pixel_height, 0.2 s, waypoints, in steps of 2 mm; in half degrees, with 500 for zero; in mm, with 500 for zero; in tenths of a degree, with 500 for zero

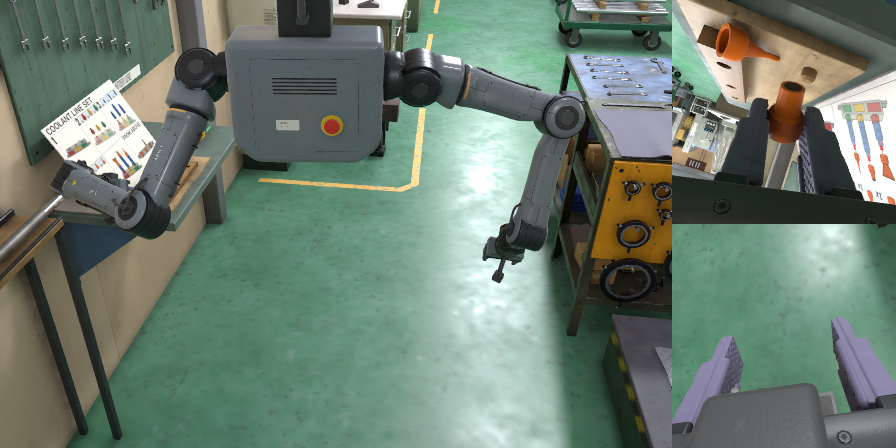R 457 1055 1484, 8 74 67, 98 5 -19, 70. L -610 912 1612, 18 58 79, -98 17 10, 26. Base. Camera 1791, 0 53 85, 100 1 0

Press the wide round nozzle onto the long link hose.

R499256368501500500500 L129187444505509513475 B500500500
